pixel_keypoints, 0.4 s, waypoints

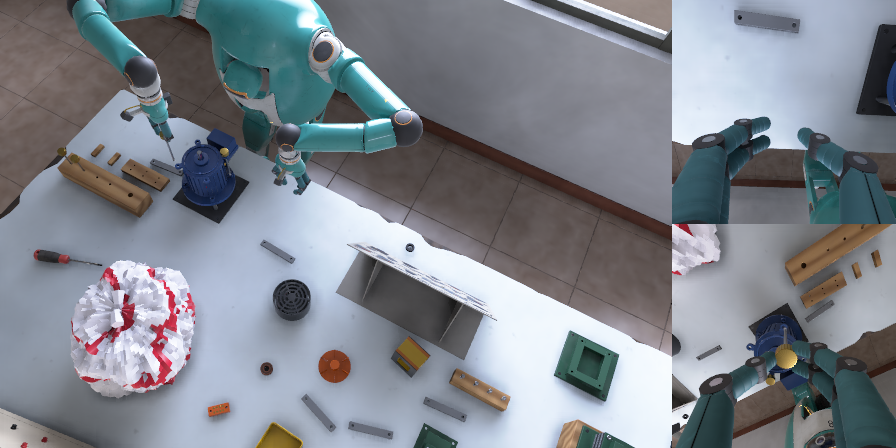R -464 -245 1449, -5 46 89, -56 -75 35, 15, tips 0 -16 145, 12 17 147, -12 15 146. L -135 -118 1608, -5 46 89, -88 -44 18, 29, tips 0 24 145, 12 -23 146, -12 -23 146. Base. Camera 1529, 4 -46 -89

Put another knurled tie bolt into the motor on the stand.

R320325508333372509329364506t500515494i500486495m500490497 L454407500447434500463446499t500500500i500500500m500500500 B500500500
